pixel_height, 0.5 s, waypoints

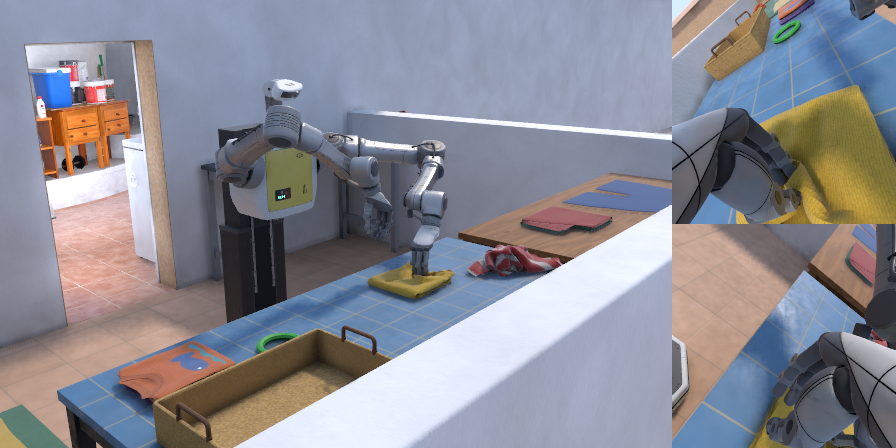R 106 648 2114, -18 97 -19, 68 26 68, 22, tips 16 32 134, 25 70 135, 6 70 135, -11 70 132. L 257 764 2054, 0 100 0, 42 0 91, 11, tips 16 -37 134, 25 -64 136, 7 -64 135, -11 -65 131. Base. Camera 810, -1 28 96, 100 3 0

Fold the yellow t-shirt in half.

Rt500500500i500500500r500500500 L419269046500500500489t502492500i500510500m500510500r500510500 B500500500
